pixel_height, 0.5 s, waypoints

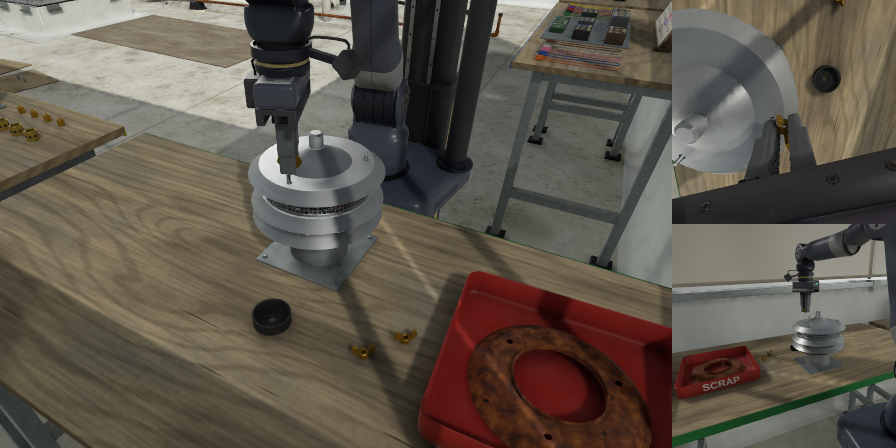R -62 286 525, 0 100 -1, -10 0 -99, 12. Base. Camera 507, 0 60 80, 100 0 0

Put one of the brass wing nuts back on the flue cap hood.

R286150228501503500488 B500500500
